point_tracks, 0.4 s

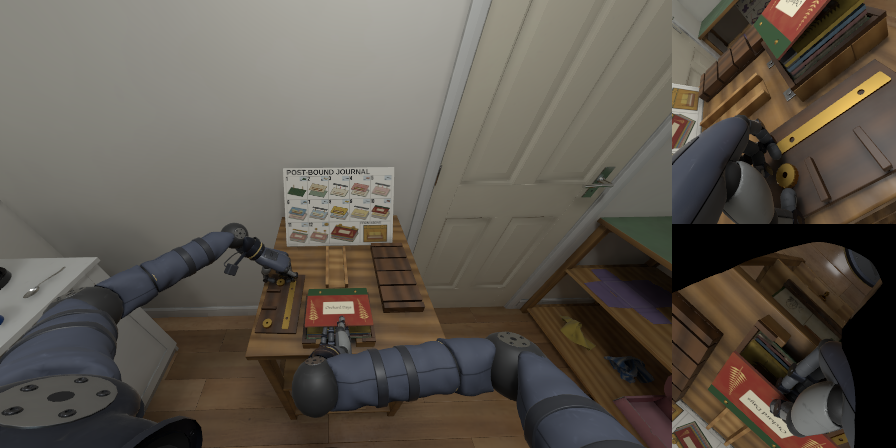R 16 245 553, 4 -44 90, 22 88 42, 0, tips 16 40 124, 21 53 126, 3 50 124, -13 47 121, -28 49 109. L -181 193 741, 0 78 63, -100 0 0, 21, tips 17 -22 106, 17 -72 108, 6 -43 74, -10 -41 65, -22 -39 59. Base. Camera 631, 0 -78 -63
0: (340.4, 373.0, 0.445)
1: (340.5, 319.5, 0.549)
2: (342.1, 325.1, 0.557)
3: (0.016, 0.040, 0.124)
4: (0.021, 0.053, 0.126)
5: (0.003, 0.050, 0.124)
6: (-0.013, 0.047, 0.121)
7: (-0.028, 0.049, 0.109)
10: (274.1, 256.7, 0.666)
11: (274.1, 281.5, 0.741)
12: (286.5, 281.4, 0.741)
13: (0.017, -0.022, 0.106)
14: (0.017, -0.072, 0.108)
15: (0.006, -0.043, 0.074)
16: (-0.010, -0.041, 0.065)
17: (-0.022, -0.039, 0.059)
base: (0.000, 0.000, 0.000)

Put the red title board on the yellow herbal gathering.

0: (340.2, 373.3, 0.447)
1: (340.2, 319.9, 0.550)
2: (341.9, 325.5, 0.559)
3: (0.018, 0.076, 0.103)
4: (0.018, 0.025, 0.111)
5: (0.004, 0.042, 0.120)
6: (-0.012, 0.042, 0.119)
10: (273.2, 252.2, 0.653)
11: (273.2, 277.9, 0.729)
12: (285.8, 277.9, 0.729)
13: (0.016, -0.022, 0.106)
14: (0.016, -0.072, 0.108)
17: (-0.021, -0.039, 0.058)
